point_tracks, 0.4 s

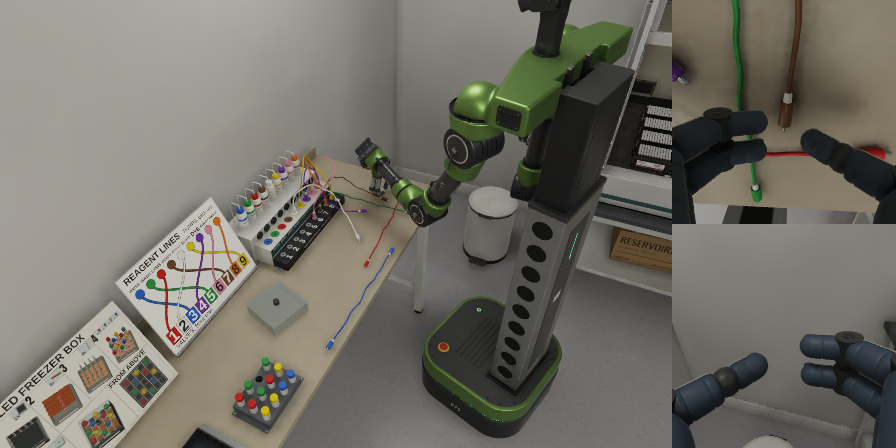R 825 -447 2197, 22 -61 76, 97 3 -26, 22, tips 0 -20 130, 12 19 131, -12 19 131. L 189 -130 2044, 14 80 58, 57 -55 61, 22, tips 0 20 130, 12 -20 130, -12 -19 131. Base. Camera 2121, -7 -74 -67
0: (527.7, 133.0, 2.106)
1: (520.7, 119.8, 2.203)
2: (531.0, 119.6, 2.192)
3: (0.000, -0.020, 0.130)
4: (0.012, 0.019, 0.131)
5: (-0.012, 0.019, 0.131)
10: (379.4, 164.7, 1.974)
11: (384.8, 187.9, 2.057)
12: (379.4, 193.3, 2.031)
13: (0.000, 0.020, 0.130)
14: (0.012, -0.020, 0.130)
15: (-0.012, -0.019, 0.131)
base: (0.000, 0.000, 0.000)

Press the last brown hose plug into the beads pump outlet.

0: (527.7, 133.0, 2.107)
1: (520.6, 119.9, 2.203)
2: (531.0, 119.6, 2.192)
10: (380.5, 170.1, 2.002)
11: (384.9, 194.4, 2.078)
12: (379.3, 199.0, 2.051)
13: (0.000, 0.020, 0.129)
14: (0.012, -0.019, 0.130)
